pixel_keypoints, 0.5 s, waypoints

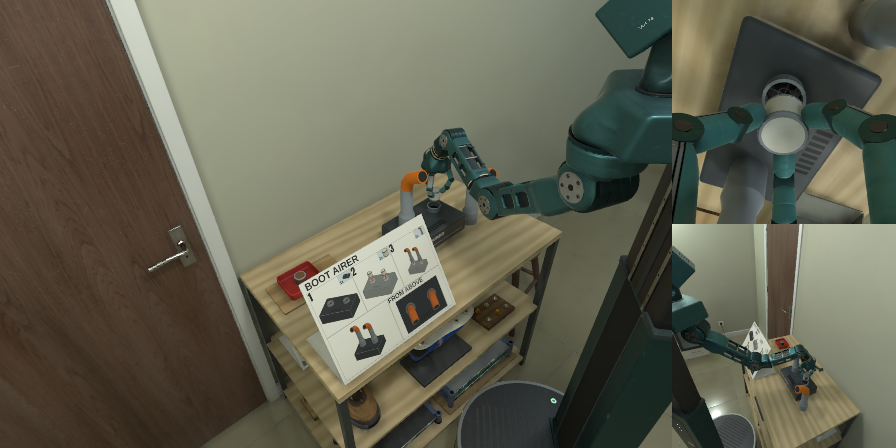R 350 -120 1477, 11 76 64, 50 51 -70, 33, tips 0 -25 152, 21 12 152, -23 13 152. Base. Camera 1009, -11 -78 -61

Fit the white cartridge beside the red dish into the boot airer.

R599414510593452506600459513t499513495i482493492m517486491 B500500500
